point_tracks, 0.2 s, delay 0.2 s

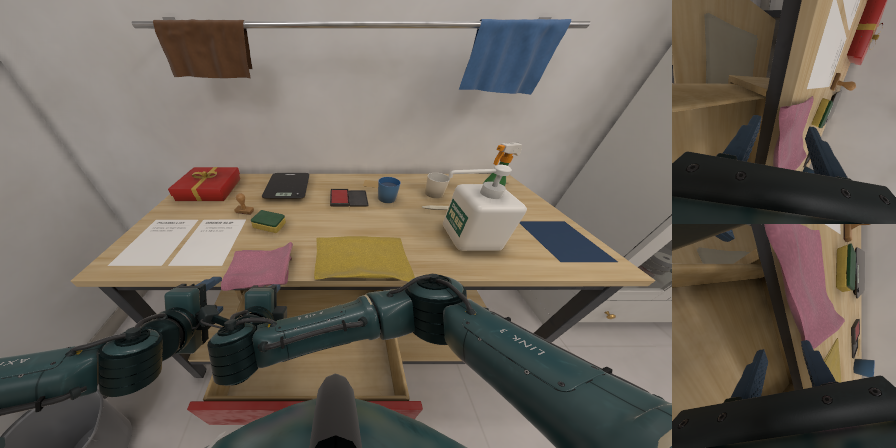R -142 177 519, -1 -1 100, 0 -100 -1, 45. L -271 161 505, 0 -10 100, 0 -100 -10, 59. Base. Head 0 38. Camera 1217, 0 -79 -62
0: (256.3, 322.4, 0.399)
1: (273.9, 313.2, 0.520)
2: (273.9, 285.1, 0.519)
10: (177.7, 323.5, 0.385)
11: (213.9, 277.5, 0.501)
12: (215.5, 311.4, 0.509)
base: (0.000, 0.000, 0.000)
head: (-0.001, 0.663)

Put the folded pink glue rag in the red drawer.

0: (253.6, 323.1, 0.401)
1: (272.2, 308.5, 0.523)
2: (271.4, 281.4, 0.517)
10: (177.7, 323.5, 0.385)
11: (213.9, 277.6, 0.501)
12: (215.5, 311.3, 0.509)
